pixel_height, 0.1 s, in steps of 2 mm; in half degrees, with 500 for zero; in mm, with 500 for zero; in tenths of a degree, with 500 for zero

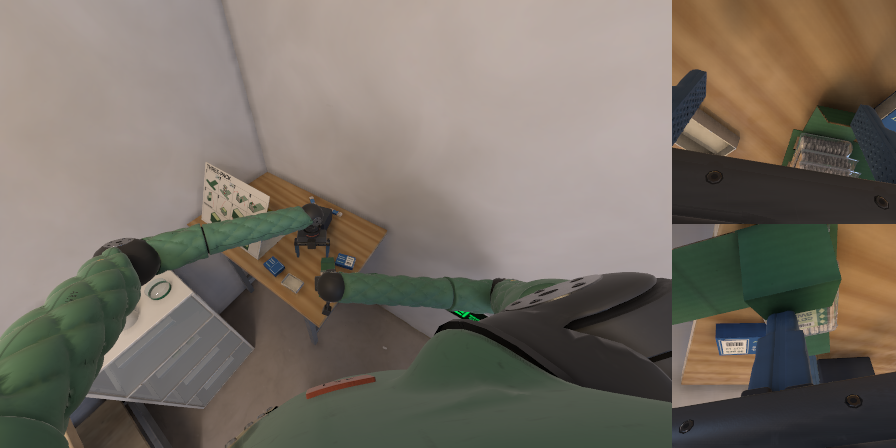R -17 779 405, -3 85 53, -100 0 -5, 0. L -98 788 531, -4 99 -13, 100 5 3, 110. Base. Camera 1699, 0 75 66, 100 0 0

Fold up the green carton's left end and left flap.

R330280457499500500501 L311256461485500499500 B500500500
